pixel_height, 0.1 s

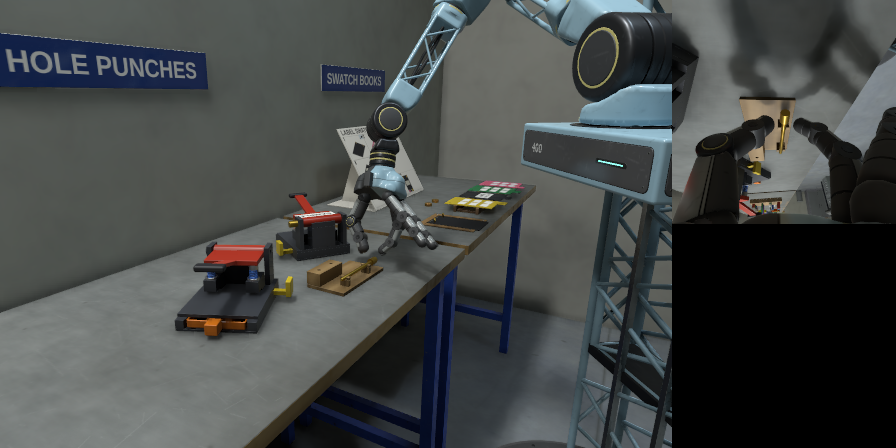R 83 318 985, -12 93 -34, 85 -8 -52, 25, tips 0 -25 176, 30 125 157, 0 23 178, -30 125 157. Base. Camera 378, 0 26 96, 100 1 0

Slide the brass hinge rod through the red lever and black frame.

R373244058501501499501t500500500i500500500m500501500r500500500 B500500500
